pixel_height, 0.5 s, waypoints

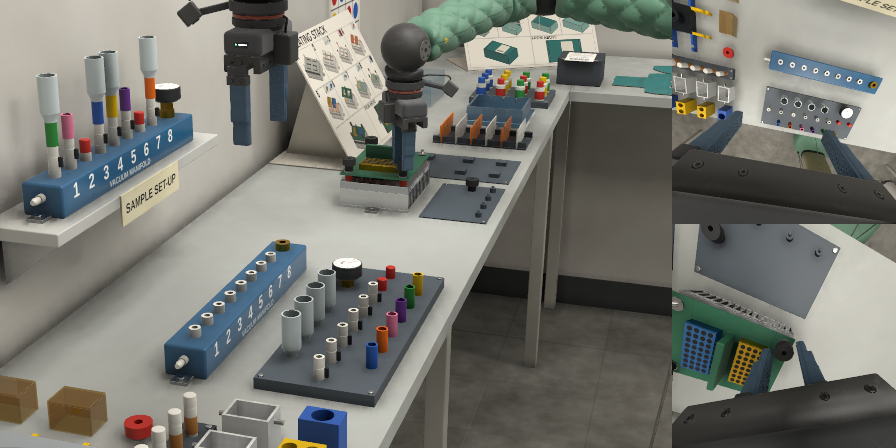R 125 584 1971, 0 100 0, 32 0 -95, 34. L -91 349 1339, 0 100 0, 31 0 95, 110. Base. Camera 678, 0 34 94, 100 0 0

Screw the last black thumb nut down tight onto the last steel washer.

R402157099500376501500 L260122329500500500500 B500500500
